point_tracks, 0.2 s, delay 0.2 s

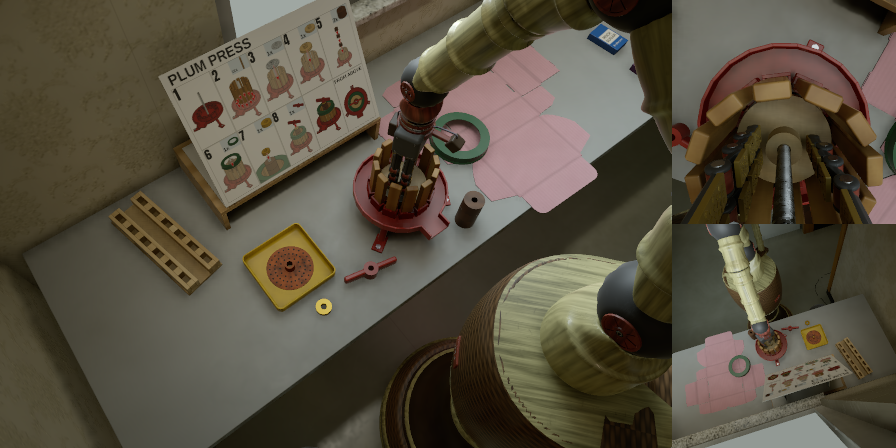R 143 -103 1097, -1 47 88, 46 -78 42, 47. Base. Camera 1831, 2 -47 -88
0: (411.2, 139.5, 0.992)
1: (396.6, 186.2, 1.083)
2: (409.4, 162.8, 1.112)
base: (0.000, 0.000, 0.000)

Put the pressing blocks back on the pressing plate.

0: (415.1, 121.8, 0.945)
1: (399.4, 172.1, 1.037)
2: (412.7, 148.0, 1.065)
